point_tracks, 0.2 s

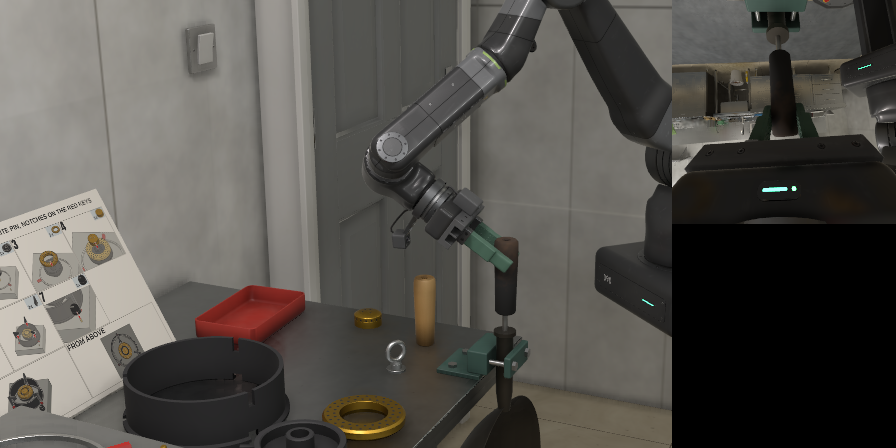R 252 51 1578, 78 62 -14, 38 -28 88, 32. Base. Camera 688, -3 -96 -28
0: (441.1, 207.6, 1.595)
1: (500.8, 262.7, 1.555)
2: (509.2, 251.9, 1.601)
base: (0.000, 0.000, 0.000)

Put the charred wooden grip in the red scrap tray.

0: (440.5, 178.9, 1.583)
1: (503.5, 230.3, 1.557)
2: (506.7, 226.5, 1.575)
